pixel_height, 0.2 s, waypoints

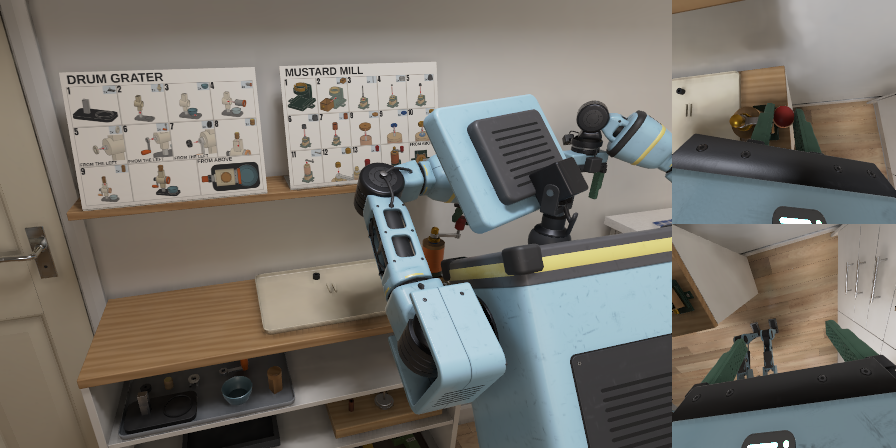R 627 399 1078, 0 100 0, 97 0 26, 110. L 338 464 1085, -20 79 57, 97 24 0, 27. Base. Camera 674, 0 40 92, 100 1 0

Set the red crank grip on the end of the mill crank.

L460220204500500500473 B500500500
